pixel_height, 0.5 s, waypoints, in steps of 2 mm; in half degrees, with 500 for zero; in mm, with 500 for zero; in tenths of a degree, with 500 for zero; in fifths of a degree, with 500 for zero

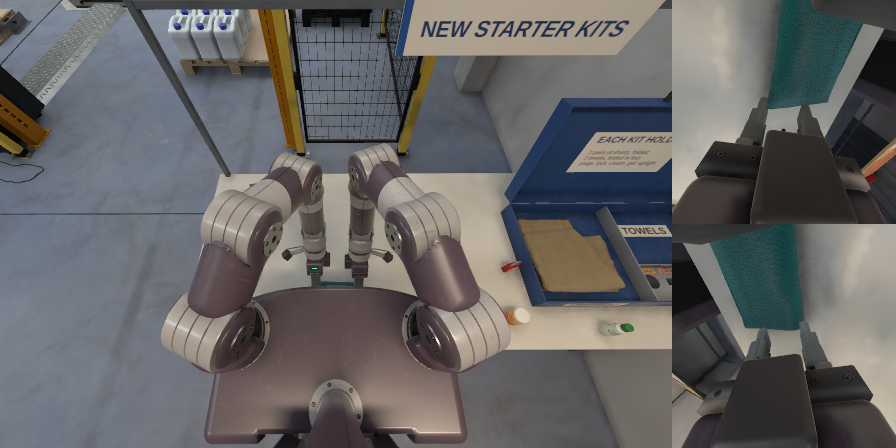R 73 894 250, 0 91 -42, 0 42 91, 44. L -65 896 259, 0 91 -40, -1 -40 -91, 44. Base. Head 0 62. Camera 1760, 0 88 47, 100 0 0

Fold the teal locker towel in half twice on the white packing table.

R356273433500500500500 L316271432500500500500 B476500500
